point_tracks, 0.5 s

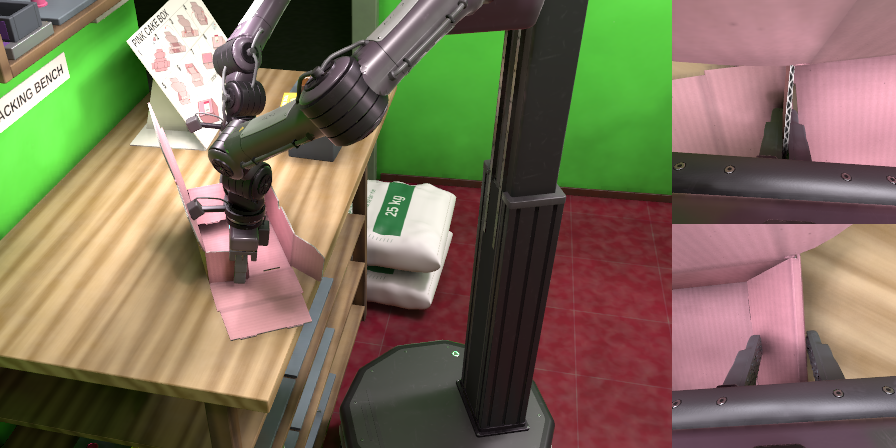R -220 -54 1521, -22 89 41, -31 -46 83, 45. L -175 93 1381, -13 82 55, -12 -57 82, 3. Base. Camera 1710, -2 -82 -57
0: (235.2, 140.2, 1.472)
1: (228.3, 202.9, 1.494)
2: (222.1, 189.1, 1.548)
10: (243.1, 219.4, 1.315)
11: (238.7, 270.0, 1.390)
12: (238.9, 277.7, 1.372)
base: (0.000, 0.000, 0.000)

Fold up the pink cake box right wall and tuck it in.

0: (249.0, 157.5, 1.489)
1: (230.2, 215.6, 1.514)
2: (224.2, 200.5, 1.559)
10: (245.7, 225.3, 1.325)
11: (242.2, 275.3, 1.400)
12: (242.2, 282.3, 1.383)
base: (0.000, 0.000, 0.001)
